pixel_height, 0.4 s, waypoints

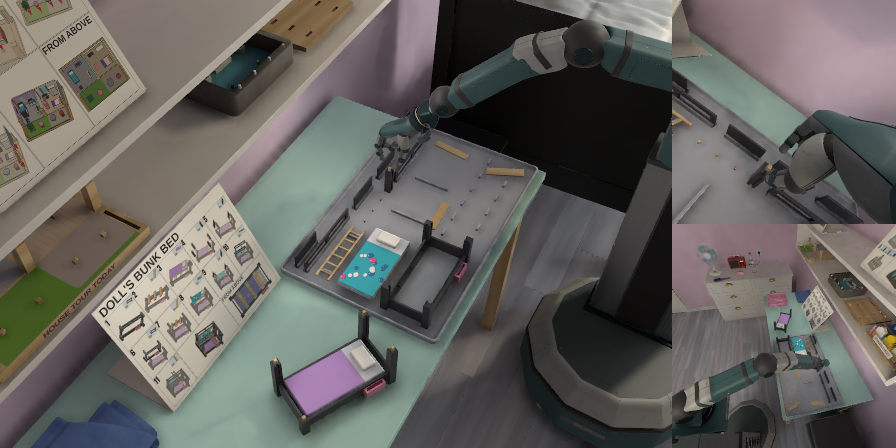R 128 1389 1451, -8 99 -14, -87 0 49, 18, tips 15 24 125, 15 71 125, 6 43 74. Base. Camera 1508, -1 75 66, 100 1 0

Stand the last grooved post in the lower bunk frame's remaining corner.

R389171072499501501501t500500500i500500500m500500500 B500500500
